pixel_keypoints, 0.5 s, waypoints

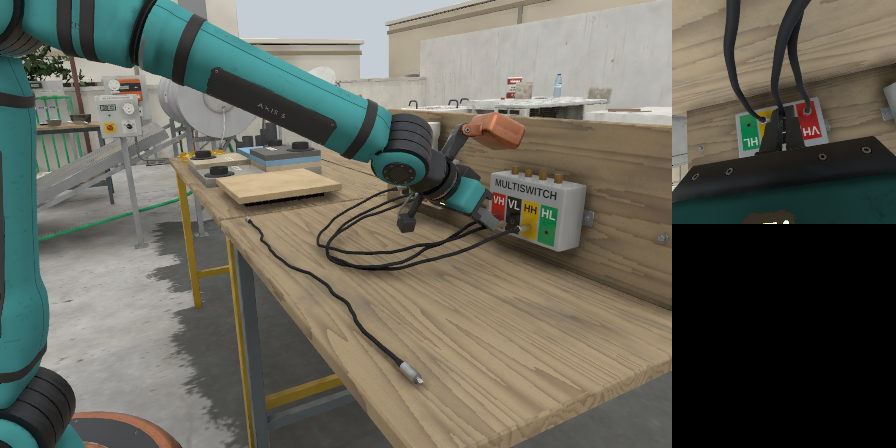R 260 -4 771, 73 46 50, -43 -26 86, 7. Camera 317, -3 -95 -30

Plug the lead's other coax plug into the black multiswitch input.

R612440505658496508650492500
